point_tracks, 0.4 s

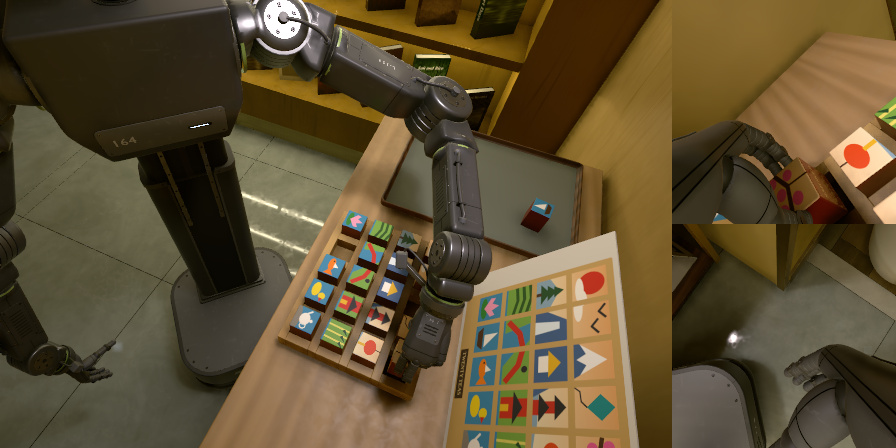R -586 350 1022, 45 -14 88, -29 91 29, 81, tips 13 -10 103, 18 89 104, 3 90 105, -11 90 102, -24 88 86. L 120 219 658, -4 59 81, 39 -74 55, 39, tips 13 -13 104, 20 -64 105, 5 -64 105, -8 -35 48, -18 -35 43. Base. Camera 1608, 4 -58 -81
0: (59.4, 380.9, 0.916)
1: (111.1, 342.0, 1.007)
2: (106.4, 373.5, 1.037)
3: (0.013, -0.010, 0.103)
4: (0.018, 0.089, 0.104)
5: (0.003, 0.090, 0.105)
6: (-0.011, 0.090, 0.102)
7: (-0.024, 0.088, 0.086)
10: (423.2, 327.5, 0.561)
11: (411.9, 338.3, 0.675)
12: (401.8, 370.8, 0.642)
13: (0.013, -0.013, 0.104)
14: (0.020, -0.064, 0.105)
15: (0.005, -0.064, 0.105)
16: (-0.008, -0.035, 0.048)
17: (-0.018, -0.035, 0.043)
base: (0.000, 0.000, 0.000)

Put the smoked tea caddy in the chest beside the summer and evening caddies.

0: (59.3, 380.8, 0.917)
1: (111.1, 342.0, 1.008)
2: (106.4, 373.4, 1.037)
10: (418.8, 328.7, 0.562)
11: (407.2, 343.2, 0.672)
12: (399.2, 367.4, 0.647)
13: (0.014, -0.032, 0.101)
14: (0.019, -0.054, 0.104)
15: (0.005, -0.054, 0.103)
16: (-0.009, -0.034, 0.048)
17: (-0.018, -0.034, 0.044)
